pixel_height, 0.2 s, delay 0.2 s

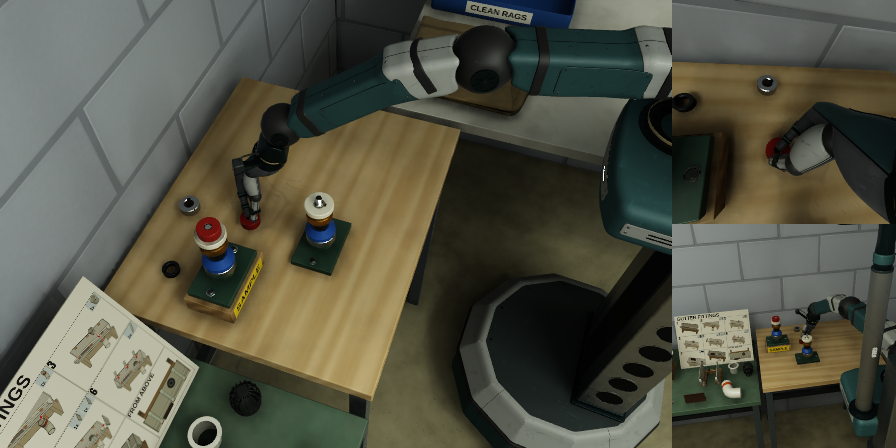R -189 997 721, -4 86 -51, -55 41 73, 2, tips 15 33 125, 16 58 125, 6 43 74. Camera 1031, -1 82 57, 100 2 0

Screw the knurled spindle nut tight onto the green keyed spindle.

R246206051500500501503t499500500i499505501m500500500
